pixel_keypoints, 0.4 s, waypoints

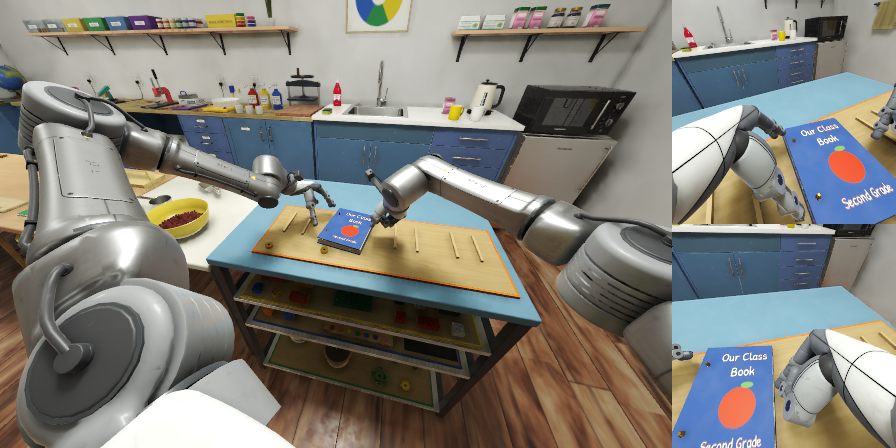R 120 2 703, -45 58 68, 70 -24 67, 0, tips 22 48 87, 19 50 134, 6 47 81, -11 36 72. L -39 -40 762, 47 80 37, -37 56 -74, 104, tips 9 10 133, 25 -108 136, 7 -112 135, -11 -43 72. Base. Camera 488, 0 -80 -60

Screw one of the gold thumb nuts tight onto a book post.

R562463489536502492540498492t500501501i500502500m500500500r500500500 L469437483483495499493472481t503485501i500507499m500515500r500500500 B500500500
